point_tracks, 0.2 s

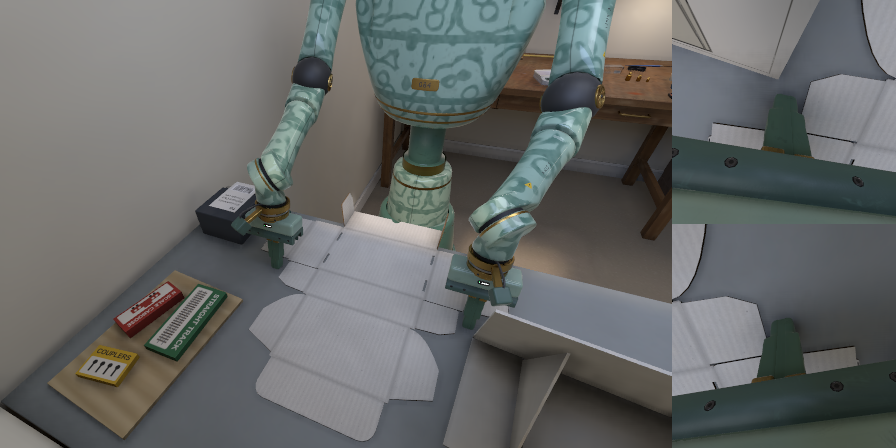R -131 84 761, -3 86 50, -92 -22 32, 0. L 244 177 627, -4 86 50, -92 -23 32, 0. Base. Camera 559, -4 -77 -64
0: (272.6, 213.7, 0.700)
1: (280.0, 262.2, 0.758)
2: (272.2, 259.9, 0.764)
10: (485.3, 267.3, 0.567)
11: (462.7, 317.9, 0.630)
12: (474.1, 321.4, 0.624)
base: (0.000, 0.000, 0.000)

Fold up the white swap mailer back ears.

0: (275.9, 216.1, 0.698)
1: (283.3, 264.6, 0.755)
2: (275.3, 262.2, 0.762)
10: (479.2, 267.5, 0.571)
11: (457.1, 317.8, 0.634)
12: (468.4, 321.2, 0.628)
